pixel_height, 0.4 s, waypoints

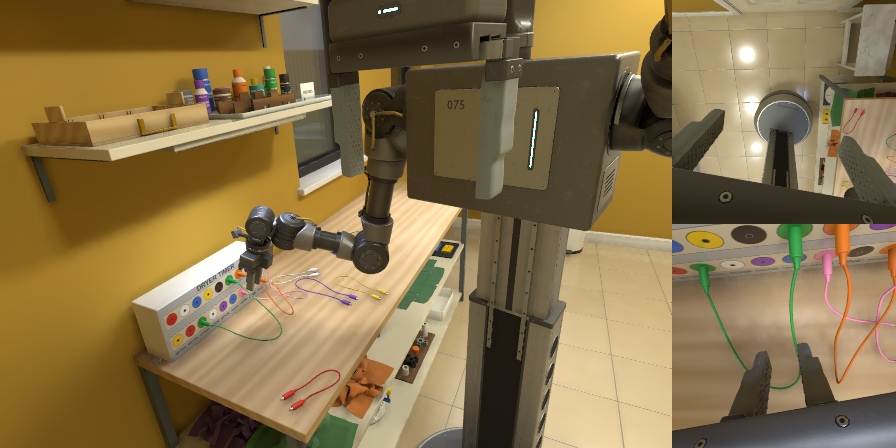R -293 567 985, -27 96 11, 35 0 94, 27. L 52 76 289, 0 100 0, -73 0 69, 110. Base. Camera 717, -3 38 93, 100 8 0

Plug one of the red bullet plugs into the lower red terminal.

R266318111501454508500 L409167641500500500500
